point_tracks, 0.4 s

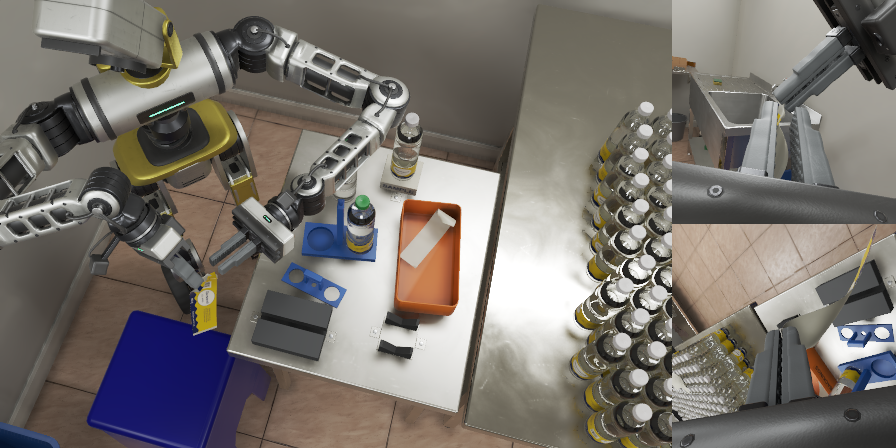R -236 92 1069, 49 66 57, -65 -16 74, 1. L -195 65 1092, -69 57 -44, -72 -62 31, 12. Base. Camera 1393, 0 -43 -90
0: (144.5, 231.3, 1.000)
1: (195.4, 279.8, 1.061)
2: (189.2, 277.0, 1.077)
10: (271.9, 221.0, 1.145)
11: (213.6, 255.5, 1.097)
12: (226.1, 267.6, 1.087)
base: (0.000, 0.000, 0.000)

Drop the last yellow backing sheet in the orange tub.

0: (144.5, 231.3, 1.000)
1: (195.3, 279.8, 1.061)
2: (189.4, 277.1, 1.076)
10: (269.1, 225.4, 1.149)
11: (210.8, 258.8, 1.098)
12: (223.2, 270.8, 1.088)
